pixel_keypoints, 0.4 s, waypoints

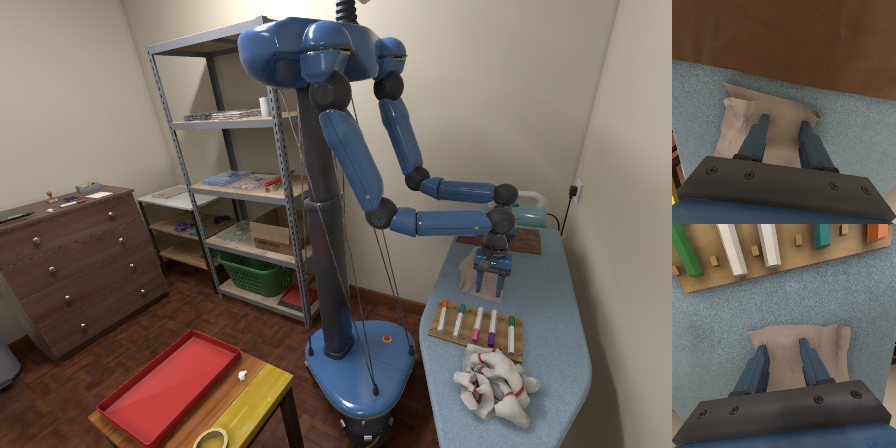R 458 197 900, 7 91 41, -86 -15 48, 43. L 573 107 1077, 8 91 41, 87 15 -48, 42. Base. Camera 1476, -8 -91 -41

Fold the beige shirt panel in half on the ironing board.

R654544504661601501635592507 L660499503667546501645540506 B500500500
